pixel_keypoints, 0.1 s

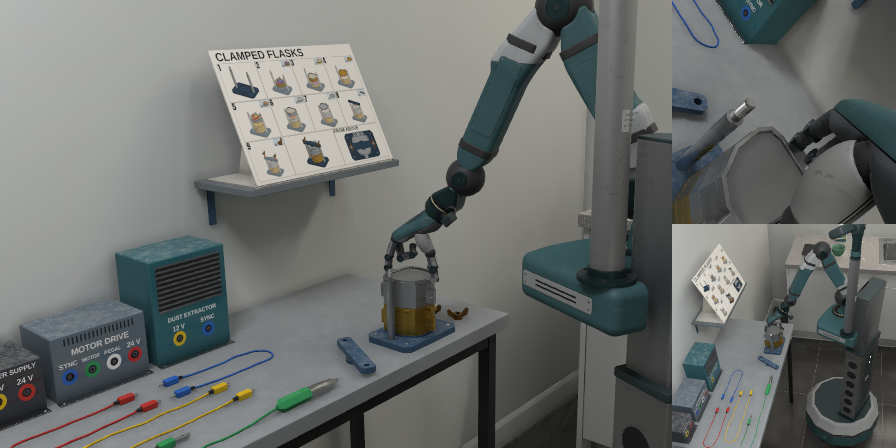R 155 102 1592, 6 96 29, -90 -8 42, 61, tips 15 -5 124, 15 97 126, 6 45 63. Base. Camera 615, -4 -97 -23

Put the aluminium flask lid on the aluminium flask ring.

R572490500594576500554569501t500497500i500501500m500500501 B500500500
